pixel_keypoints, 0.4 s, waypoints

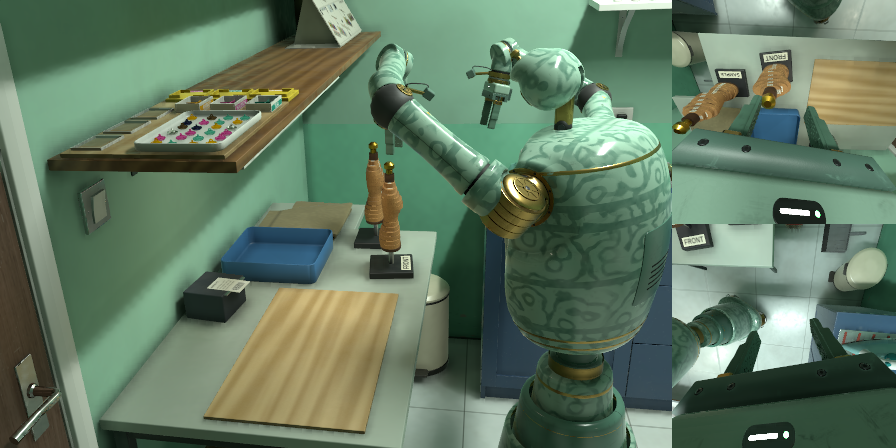R 461 -307 2059, -19 94 27, -8 -29 95, 70. L 148 -198 1721, 4 92 38, -38 37 -85, 60. Base. Camera 843, -5 -92 -38

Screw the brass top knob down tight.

R659289500654351500645345500 L575323455569403453580388459 B500500500
